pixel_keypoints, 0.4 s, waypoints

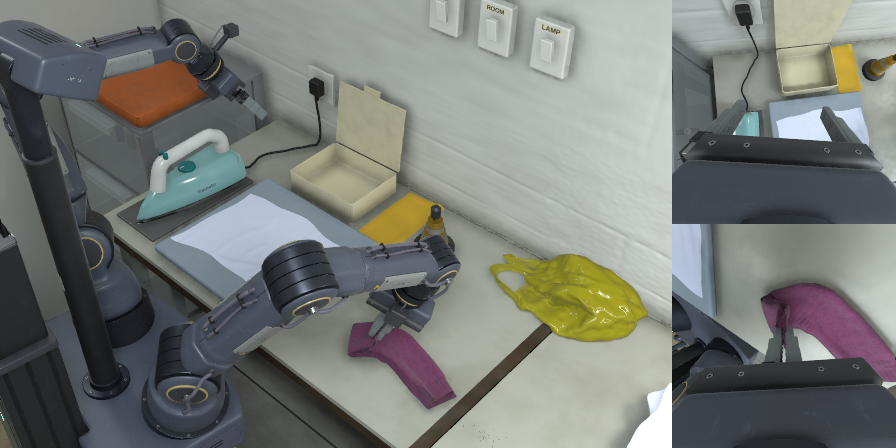R 78 200 1619, -40 62 68, 87 49 7, 4. L -191 -262 1854, 50 42 76, 55 52 -65, 110. Base. Camera 2008, -3 -77 -64

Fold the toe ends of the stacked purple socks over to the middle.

R587628507542663507562683509 L376270500 B500500500
